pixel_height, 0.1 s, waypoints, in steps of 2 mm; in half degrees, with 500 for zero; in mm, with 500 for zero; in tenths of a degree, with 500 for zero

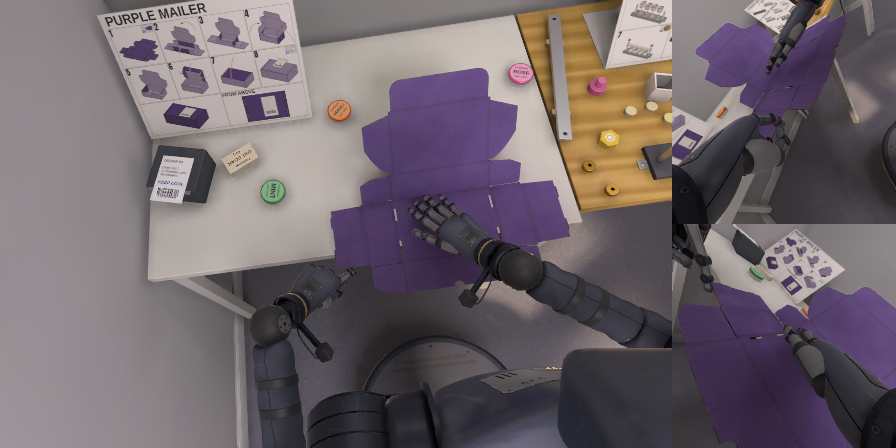R 155 950 296, -17 97 20, -63 -26 73, 27, tips 55 104 74, 27 144 97, 5 149 106, -17 145 98, -40 124 84. L -89 948 187, 8 99 10, -60 13 -79, 0, tips 32 -78 94, 29 -111 121, 5 -41 64, -10 -38 59, -22 -37 55. Base. Camera 1772, -8 94 34, 100 8 0

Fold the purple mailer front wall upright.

R447240415498492498502t501500500i500500500m500503497r500500500l500500501 L332291415503500498500t500499499i500501500m500500500r500501500l500500501 B500500500
